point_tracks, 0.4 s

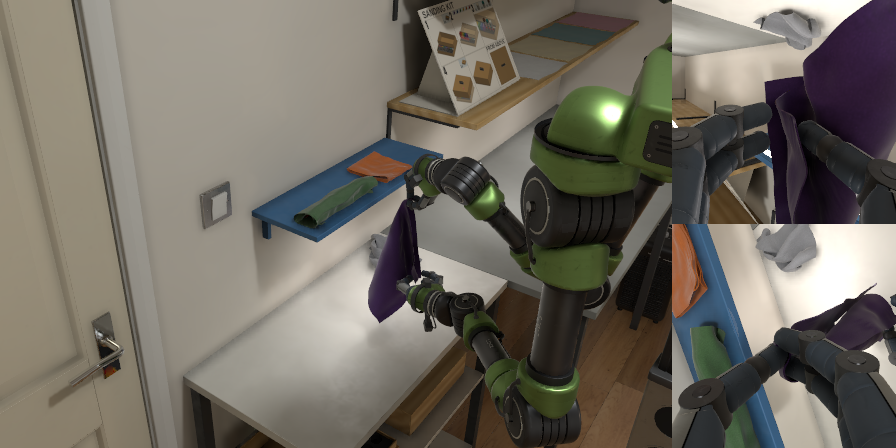R 178 -61 1549, -22 38 90, 46 85 -25, 0, tips 0 -5 146, 12 2 147, -12 5 148. L 199 134 1623, -5 -27 96, -100 2 -5, 18, tips 0 18 145, 12 -17 146, -12 -17 146. Camera 1093, 1 -87 -50
0: (429.2, 173.7, 1.441)
1: (409.4, 193.2, 1.552)
2: (413.6, 200.4, 1.547)
3: (0.000, -0.005, 0.146)
4: (0.012, 0.002, 0.147)
5: (-0.012, 0.005, 0.148)
10: (425.8, 296.7, 1.508)
11: (409.0, 278.2, 1.622)
12: (424.4, 277.9, 1.624)
13: (0.000, 0.018, 0.145)
14: (0.012, -0.017, 0.146)
15: (-0.012, -0.017, 0.146)

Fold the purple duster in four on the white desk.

0: (429.1, 173.7, 1.441)
1: (409.4, 193.2, 1.552)
2: (413.6, 200.4, 1.547)
3: (0.000, 0.008, 0.140)
4: (0.012, -0.009, 0.143)
5: (-0.012, -0.006, 0.143)
10: (413.8, 297.2, 1.506)
11: (408.6, 278.2, 1.622)
12: (420.1, 279.2, 1.619)
13: (0.000, 0.013, 0.145)
14: (0.012, -0.013, 0.146)
15: (-0.012, -0.013, 0.146)
